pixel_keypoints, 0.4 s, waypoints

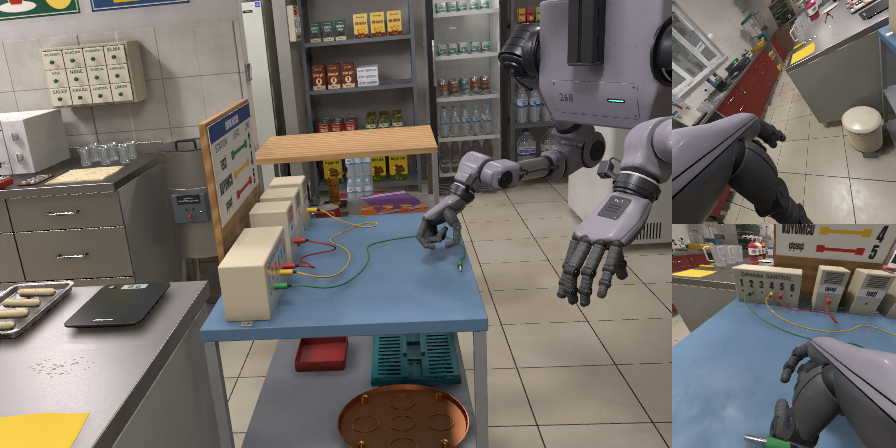R 252 63 1554, 5 98 -21, -95 11 29, 11, tips 16 28 108, 22 65 110, 5 44 74, -11 40 66, -27 38 60. L 392 88 973, 9 95 30, 87 -22 45, 96, tips 15 12 123, 26 -105 124, 5 -106 125, -16 -106 122, -40 -102 103. Base. Camera 596, -9 -95 -30

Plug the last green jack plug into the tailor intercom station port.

R614468517625537521615539517t499500500i500500500m500500499r500500499l500500499 L759472500782571500730601500 B500500500
